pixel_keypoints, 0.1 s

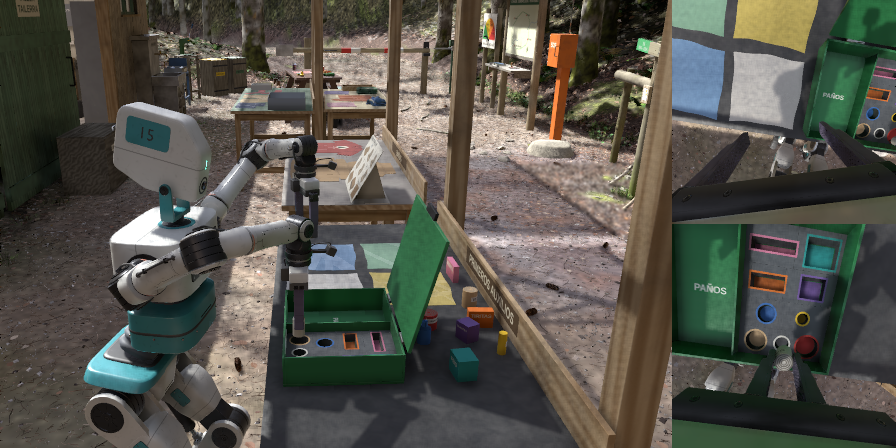R -97 256 1620, -1 95 32, 6 32 -94, 31. L -93 9 1938, 0 94 33, 36 31 -88, 128. Base. Camera 903, 1 -94 -33

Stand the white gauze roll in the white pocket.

R462592507462648505462659510 L469448500
